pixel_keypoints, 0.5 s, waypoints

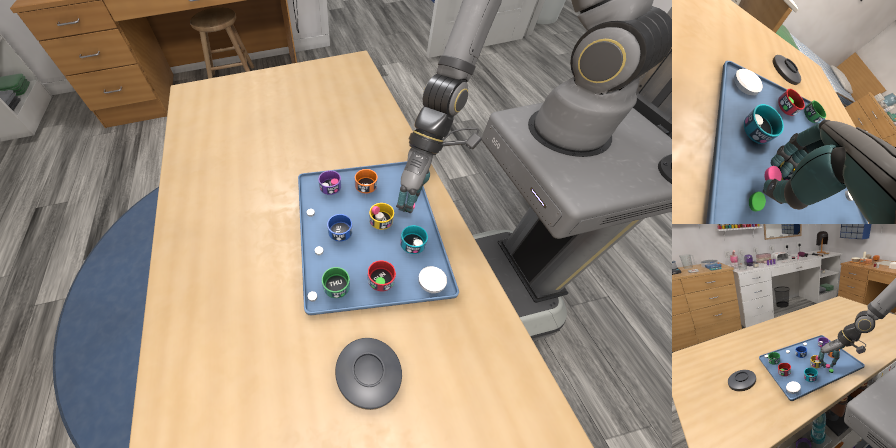R 157 -45 709, 7 58 81, -58 68 -44, 13, tips 13 27 104, 20 53 105, 6 52 105. Base. Camera 606, -6 -59 -81

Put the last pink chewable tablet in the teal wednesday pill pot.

R582444429576499435572511442t500502499i500499500m500499500 B500500500
